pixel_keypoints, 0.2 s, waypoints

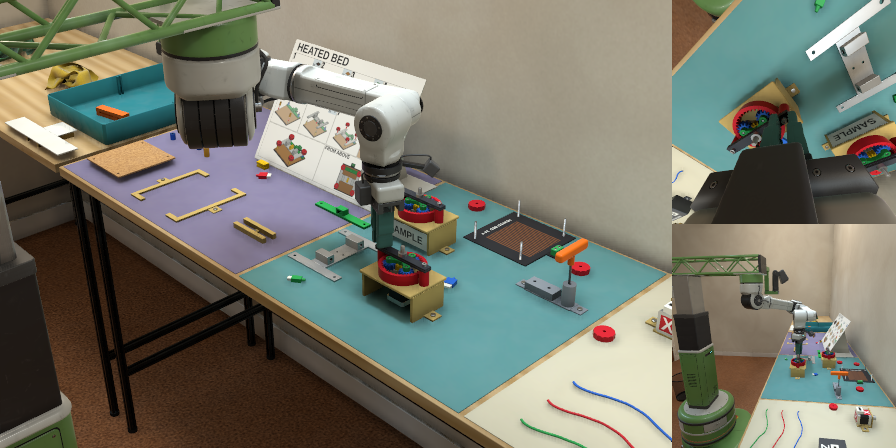R 83 25 1697, 3 88 47, -30 -44 85, 13. Base. Camera 934, -3 -88 -47

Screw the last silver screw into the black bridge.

R544430500551524502538515498 B500500500
